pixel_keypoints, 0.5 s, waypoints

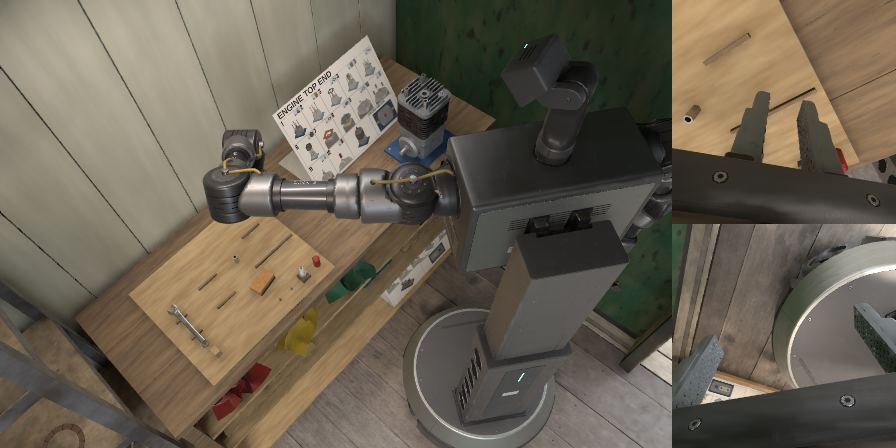R 798 240 1875, 9 52 85, -11 86 -51, 110. L -200 -47 1629, 10 52 85, 99 -10 -5, 25. Base. Camera 2332, -9 -52 -85

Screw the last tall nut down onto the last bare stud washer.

R748583500 L385506499403533502389542496 B500500500
